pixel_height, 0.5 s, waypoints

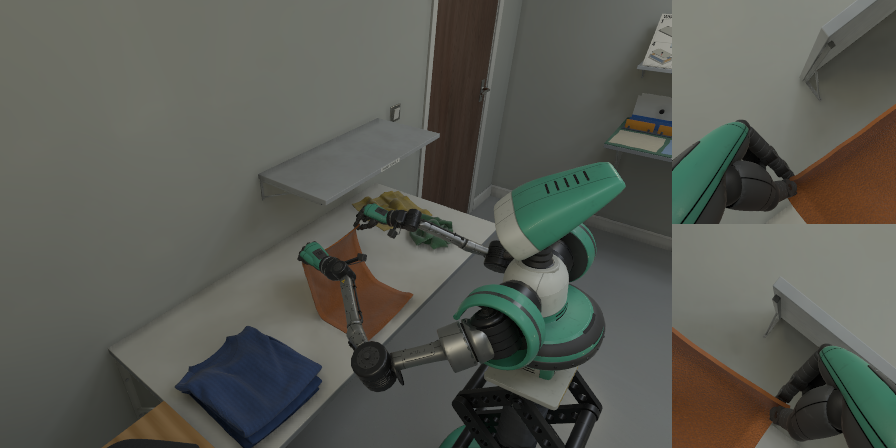R 60 940 1497, -58 74 34, -65 -67 35, 0, tips 15 38 125, 17 51 125, 7 45 63, -10 43 56, -22 42 51. L -113 941 1287, -42 74 53, 47 67 -57, 0, tips 14 -40 125, 16 -53 126, 6 -45 63, -10 -43 56, -22 -41 51. Base. Camera 1170, -1 53 85, 100 2 0

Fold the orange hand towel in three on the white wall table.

R349229196501501502500t503524490i505476489m500500501r500500500l501500500 L299263196502499502501t505470487i506528486m500500500r500500500l500500500 B500500500
